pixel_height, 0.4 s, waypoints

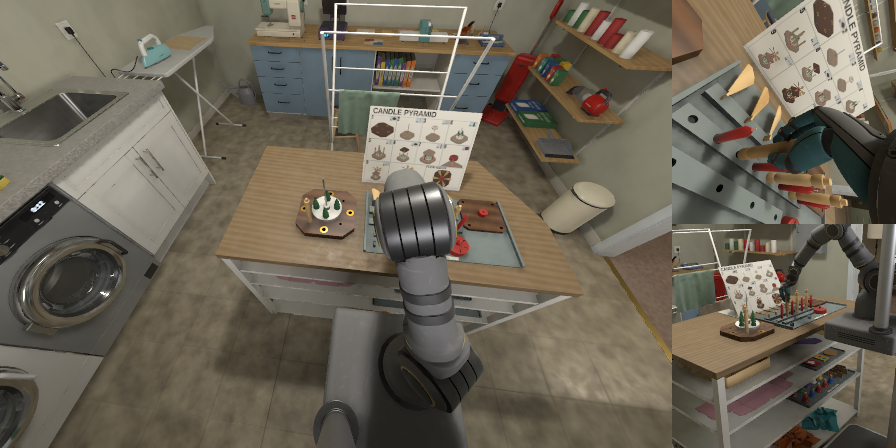R 233 600 497, 25 97 -7, 27 0 96, 11, tips 13 27 104, 20 51 105, 5 50 106. Base. Camera 709, 0 81 58, 100 0 0

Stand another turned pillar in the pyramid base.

R381209130500500500489t501513496i499495499m501493497 B500500500
